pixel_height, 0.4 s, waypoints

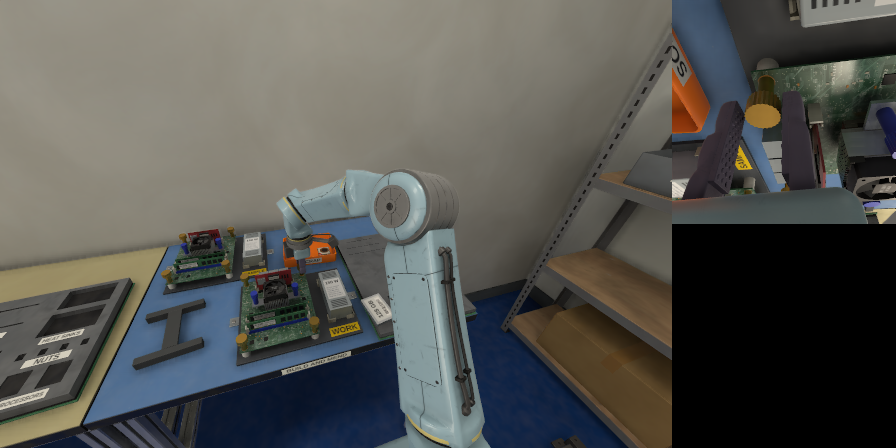R -98 480 529, -1 100 0, 36 0 -93, 29. Camera 527, 0 53 85, 100 0 0

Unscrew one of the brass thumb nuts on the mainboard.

R297267047500600500500
